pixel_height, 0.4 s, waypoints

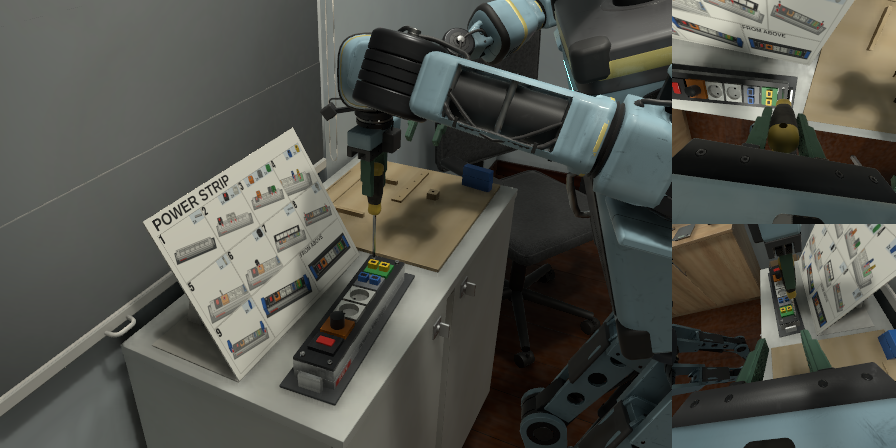R 161 503 1186, -37 62 -70, -89 0 46, 46. L 56 539 1050, -1 100 1, 53 0 85, 33. Base. Camera 753, -1 51 86, 100 2 0

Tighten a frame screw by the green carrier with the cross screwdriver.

R422135250 L373184212501600500467 B500500500
